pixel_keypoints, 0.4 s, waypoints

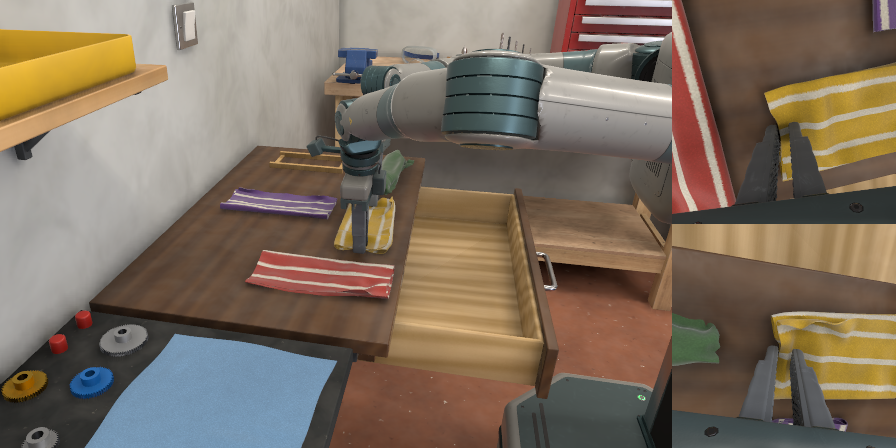R 84 -55 1248, -5 96 27, -21 25 -94, 15. L 47 38 1064, 2 82 57, 22 -56 80, 13. Base. Camera 1333, 1 -89 -45

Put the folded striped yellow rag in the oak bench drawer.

R538386497536462495534466501 L523447504525520501523533506 B500500500
